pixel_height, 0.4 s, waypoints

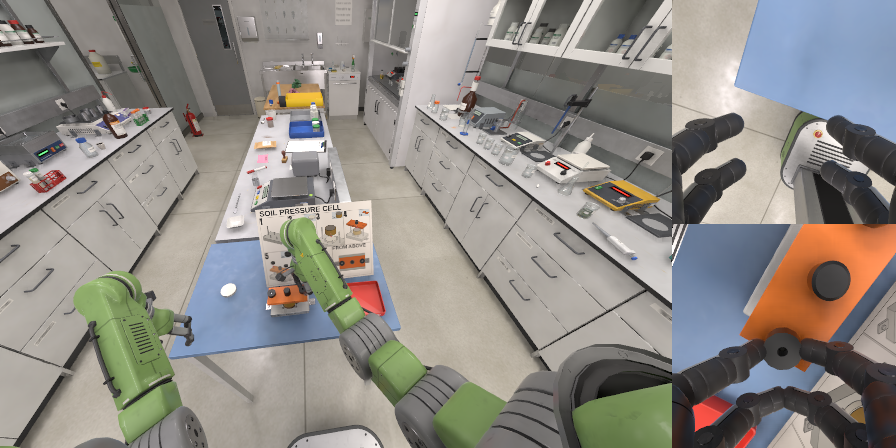R -97 672 416, 1 100 0, -65 0 76, 19, tips 19 -18 146, 18 17 146, -18 4 142, -18 -5 142. L -448 659 230, 1 100 0, 90 0 44, 56, tips 18 37 147, 18 -36 146, -18 -36 146, -18 36 146. Base. Camera 767, 0 68 73, 100 0 0

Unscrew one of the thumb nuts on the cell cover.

R302283096499394501485t499533481i500455469m500466475r500534475 L172341109500500500501t500500500i500500500m500500500r500500500 B500500500
